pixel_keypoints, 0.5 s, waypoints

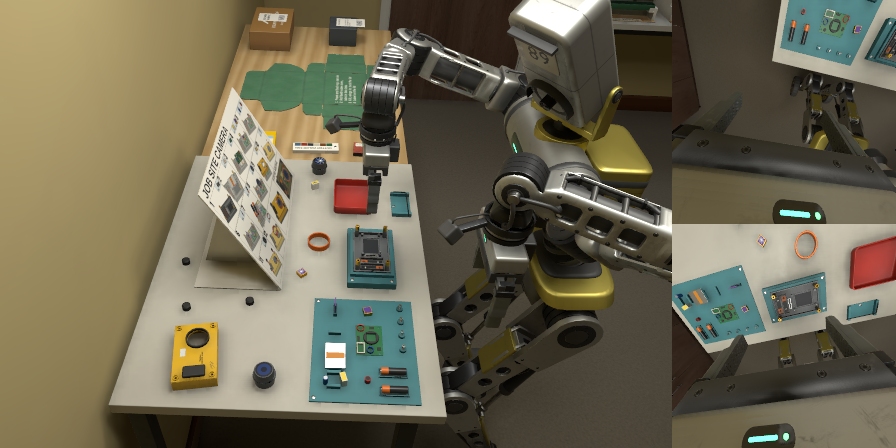R 72 -72 1144, -4 74 67, 3 -67 75, 110. L 231 101 870, -4 75 67, 3 -66 75, 110. Base. Camera 942, 4 -74 -67

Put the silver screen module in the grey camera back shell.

R539371500 L686617467676673441656719503 B500500500
